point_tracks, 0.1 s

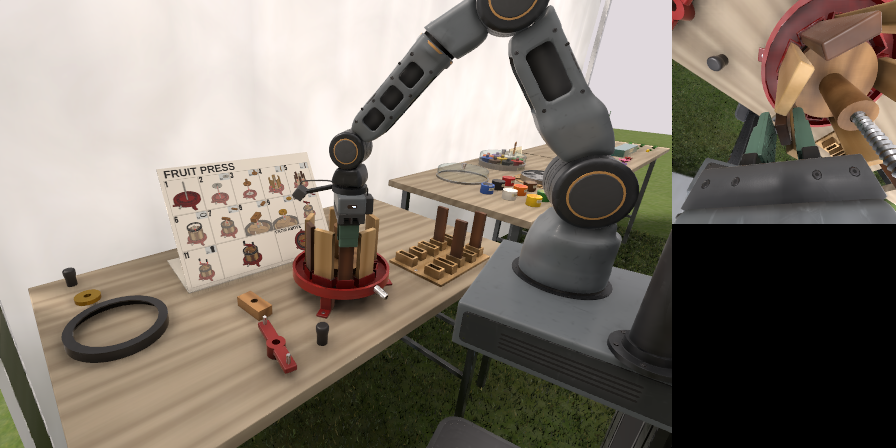R 24 29 791, -3 92 38, -10 -38 92, 24. Base. Camera 500, 3 -92 -38
0: (348.8, 181.6, 0.745)
1: (347.7, 241.1, 0.770)
2: (345.0, 232.4, 0.811)
base: (0.000, 0.000, 0.000)

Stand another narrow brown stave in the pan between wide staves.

0: (349.2, 172.8, 0.738)
1: (348.0, 233.1, 0.763)
2: (345.4, 224.8, 0.804)
